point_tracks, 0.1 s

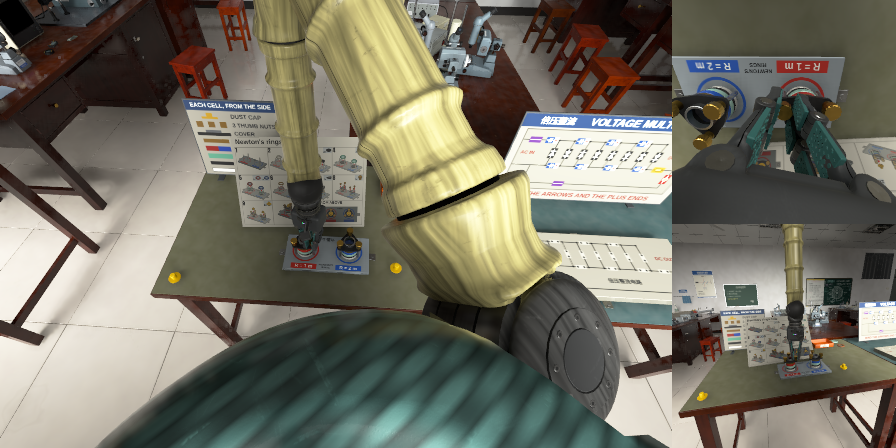R -71 47 896, 1 59 80, -94 -27 21, 16. Base. Head -38 54. Camera 833, 0 -59 -81
0: (307.9, 214.0, 0.799)
1: (316.7, 240.6, 0.892)
2: (305.6, 237.1, 0.900)
base: (0.000, 0.000, 0.000)
head: (-0.663, 0.937)

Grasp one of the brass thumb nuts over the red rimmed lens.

0: (308.0, 214.0, 0.798)
1: (319.3, 241.6, 0.889)
2: (302.6, 236.2, 0.900)
